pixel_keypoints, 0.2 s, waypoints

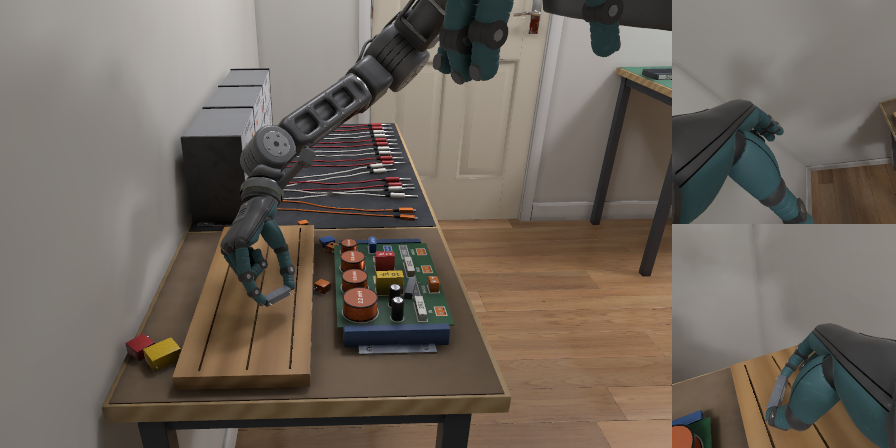R -90 94 792, 39 92 1, -65 28 -71, 26, tips 15 19 124, 16 74 126, 7 45 63, -11 43 56. L 119 -107 326, 1 89 45, 90 -21 38, 96, tips 15 12 123, 21 -106 124, 4 -106 125, -13 -107 122. Base. Camera 514, -1 -89 -45

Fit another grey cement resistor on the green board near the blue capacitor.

R415470503447580512433591524t501515497i502485497m500500500r500500500 L734058500 B500500500
